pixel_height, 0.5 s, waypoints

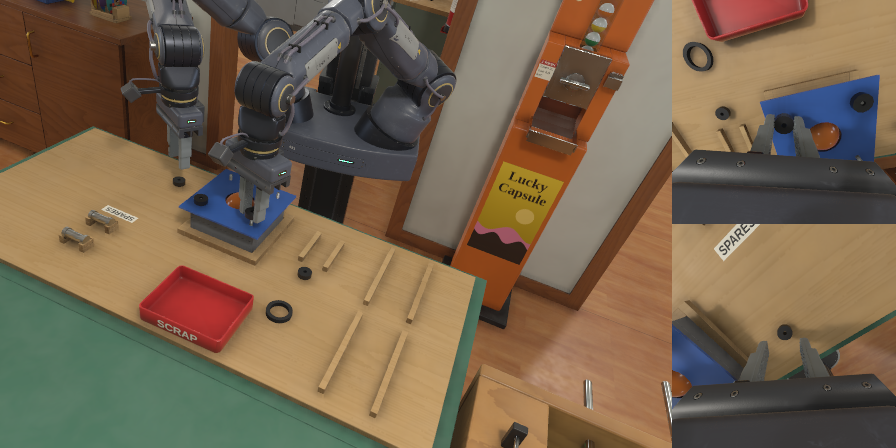R -219 551 897, 0 100 0, -59 0 80, 40. L -50 528 721, 0 100 0, -77 0 64, 24. Base. Camera 634, 11 59 80, 98 -18 0

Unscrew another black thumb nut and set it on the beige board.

R182150111500591500500 L272209122500564500476
